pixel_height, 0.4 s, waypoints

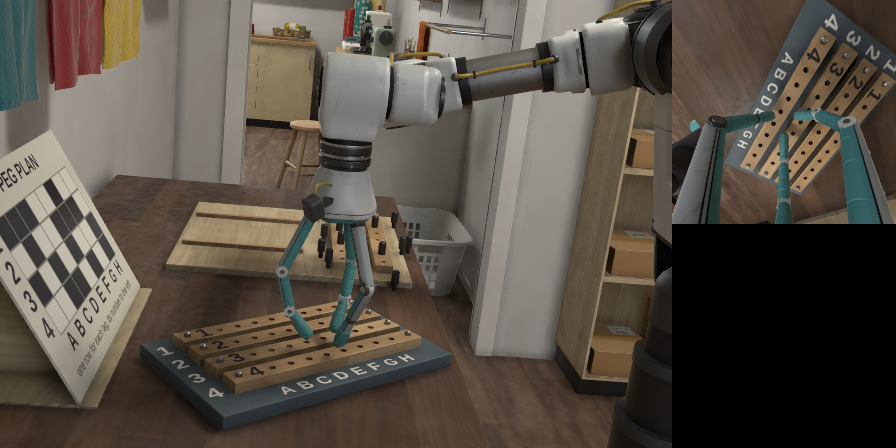R 26 393 920, 0 100 0, -61 0 79, 34, tips 0 -22 200, 20 12 200, -21 12 200. Base. Camera 453, 2 27 96, 100 -9 0

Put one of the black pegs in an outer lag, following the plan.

R330287084501500499481t500507499i492495499m508496499 B500500500
